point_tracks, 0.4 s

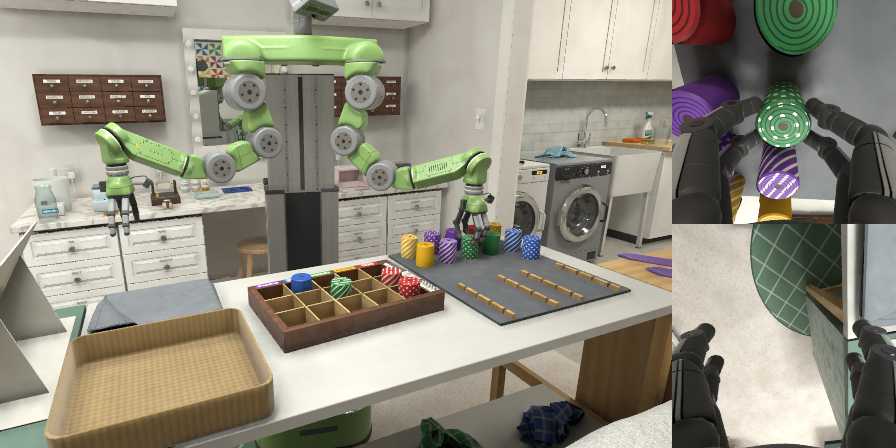R -630 2 1341, 1 96 27, 22 26 -94, 126, tips 18 -74 147, 18 74 147, -18 74 147, -18 -74 147. L 450 45 1498, 1 96 27, 45 23 -86, 40, tips 18 28 147, 18 -28 147, -18 -28 147, -18 27 147. Base. Camera 535, -1 -96 -27
0: (118.6, 184.2, 1.308)
1: (129.7, 217.5, 1.410)
2: (118.7, 230.6, 1.273)
3: (0.018, -0.074, 0.147)
4: (0.018, 0.074, 0.147)
5: (-0.018, 0.074, 0.147)
6: (-0.018, -0.074, 0.147)
10: (472.0, 201.5, 1.466)
11: (476.0, 239.0, 1.472)
12: (463.3, 234.3, 1.524)
13: (0.018, 0.028, 0.147)
14: (0.018, -0.028, 0.147)
15: (-0.018, -0.028, 0.147)
16: (-0.018, 0.027, 0.147)
base: (0.000, 0.000, 0.000)

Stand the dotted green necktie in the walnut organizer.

0: (118.6, 184.2, 1.308)
1: (129.7, 217.6, 1.410)
2: (118.7, 230.6, 1.273)
10: (472.3, 199.2, 1.464)
11: (474.2, 235.9, 1.478)
12: (465.5, 232.8, 1.514)
13: (0.018, 0.018, 0.144)
14: (0.018, -0.014, 0.143)
15: (-0.018, -0.014, 0.143)
16: (-0.018, 0.014, 0.143)
